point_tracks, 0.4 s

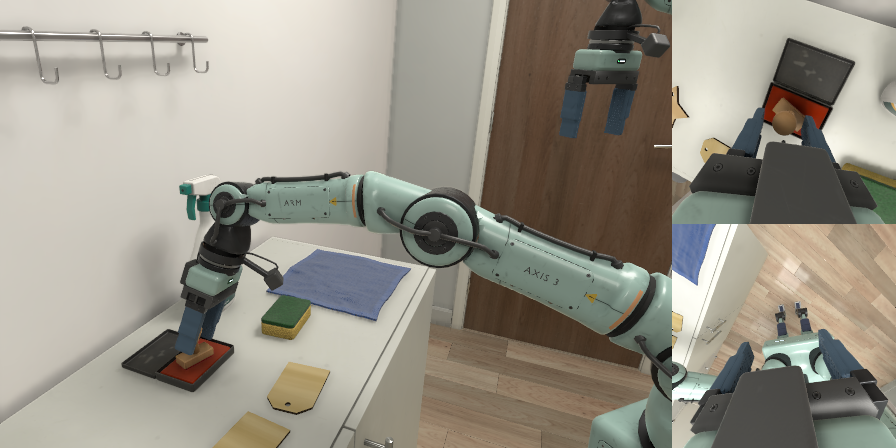R 430 -161 789, -2 93 36, 93 -12 36, 94. L -220 178 741, -33 93 18, 19 -12 97, 54. Camera 500, 2 -93 -36
0: (608.2, 51.1, 0.746)
1: (565.9, 128.7, 0.769)
2: (615.6, 125.8, 0.810)
10: (217.0, 266.4, 0.720)
11: (206.1, 327.8, 0.778)
12: (183.4, 344.5, 0.705)

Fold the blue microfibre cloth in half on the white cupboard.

0: (608.5, 51.0, 0.746)
1: (566.1, 128.6, 0.769)
2: (615.8, 125.8, 0.810)
10: (255.2, 231.8, 0.737)
11: (241.0, 293.4, 0.796)
12: (222.6, 306.3, 0.727)
